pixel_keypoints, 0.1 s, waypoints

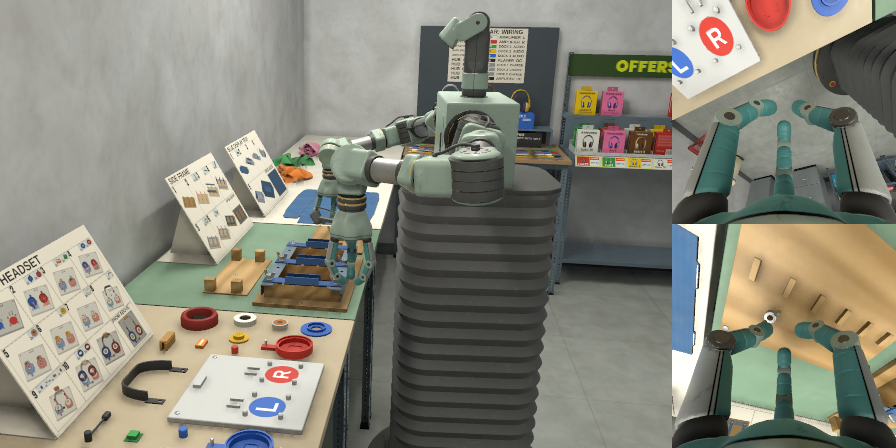R -18 -15 2317, -1 96 29, -21 28 -94, 30, tips 0 -23 147, 20 11 146, -20 12 146. L 31 111 1411, -1 96 29, 6 -29 96, 21, tips 0 19 146, 16 -9 147, -16 -9 147. Base. Camera 702, 1 -96 -29

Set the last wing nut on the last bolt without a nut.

R496444510497490512493497508t500499499i500500500m500500500 L514496500t500500501i500500500m500500500 B500500500
